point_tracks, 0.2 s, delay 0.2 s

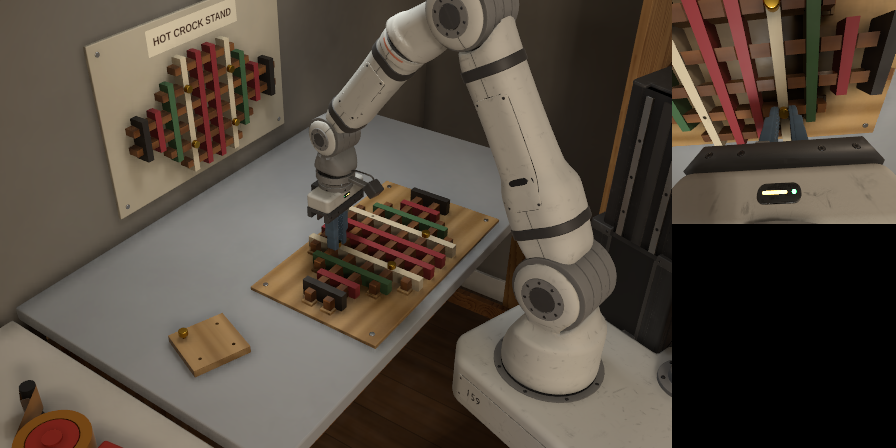R 2 29 1431, 2 83 56, -59 46 -67, 14. Base. Camera 1671, -2 -83 -56
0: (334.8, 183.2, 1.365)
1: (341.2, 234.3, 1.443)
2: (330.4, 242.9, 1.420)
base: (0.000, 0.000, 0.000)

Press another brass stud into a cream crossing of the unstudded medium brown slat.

0: (334.7, 184.3, 1.366)
1: (343.1, 233.7, 1.448)
2: (328.5, 245.5, 1.417)
